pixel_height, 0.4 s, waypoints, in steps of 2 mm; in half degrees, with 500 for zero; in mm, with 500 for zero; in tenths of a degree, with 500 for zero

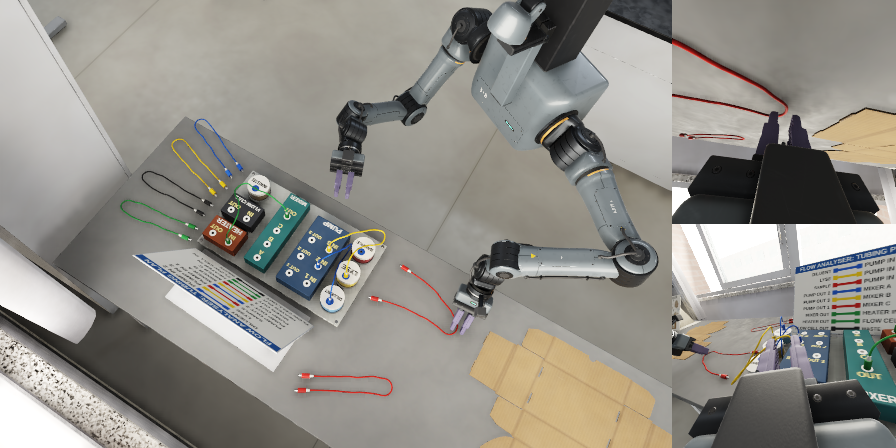R 72 1326 718, -16 0 -99, -99 0 16, 20. L 404 1463 372, -25 82 -52, 90 0 -44, 18. Base. Camera 2249, 4 91 42, 100 -4 0

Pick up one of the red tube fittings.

R342191462501500501500 L465315422501502500500 B500500500
